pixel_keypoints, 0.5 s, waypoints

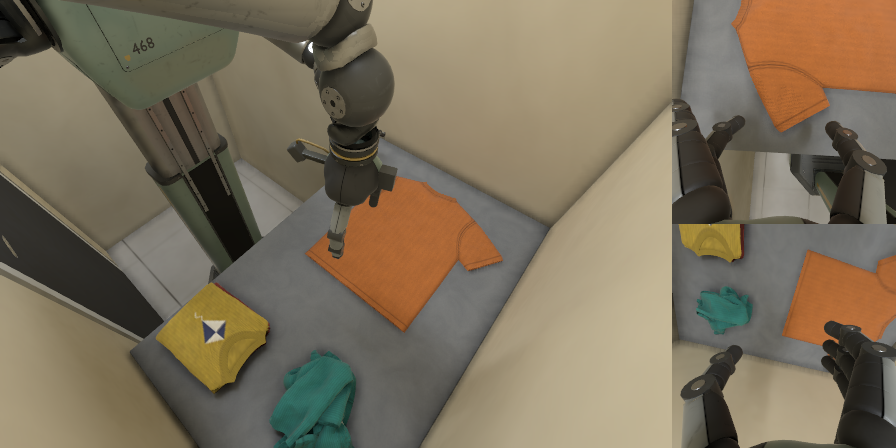R 23 -7 519, 1 57 82, 36 -77 53, 95, tips 0 -59 145, 23 53 147, 0 53 147, -23 53 147. L 72 -220 998, 40 76 51, -66 62 -42, 95, tips 0 59 146, 23 -101 130, 0 -53 147, -23 -101 130. Base. Camera 785, -2 -57 -82

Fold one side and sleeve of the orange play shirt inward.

R498434691498526680499474638t500515500i500478500m500478500r500478500 L507345505513409514530388499t500486499i500498498m500522500r500498498 B500500500
